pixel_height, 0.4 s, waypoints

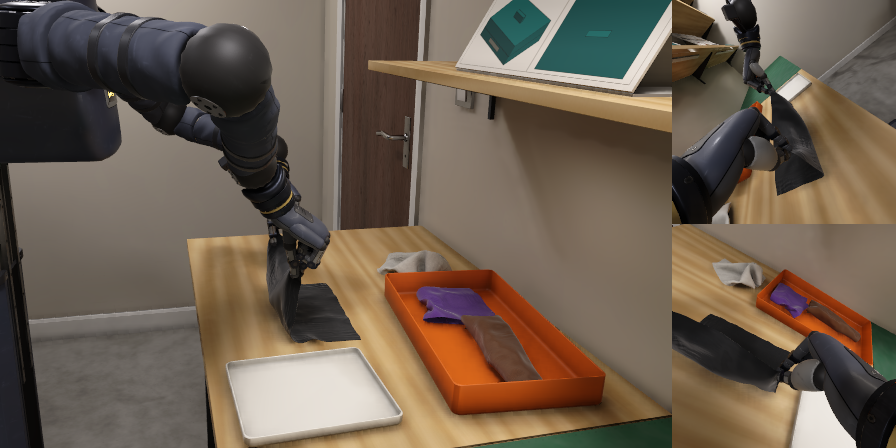R -58 394 1050, -17 96 21, 96 12 23, 0, tips 11 44 125, 17 52 126, 7 45 63, -10 42 56, -22 42 51. L -117 413 1274, 7 95 -29, -20 30 93, 0, tips 10 -42 124, 18 -49 125, 6 -45 62, -10 -43 56, -22 -42 51. Base. Camera 520, 1 28 96, 100 -2 0

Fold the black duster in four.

R310277112498500504500t507523491i505477489m500500500r500500500l500500500 L282244095502504500501t508480492i503520491m500500500r499501501l501501501 B500500500
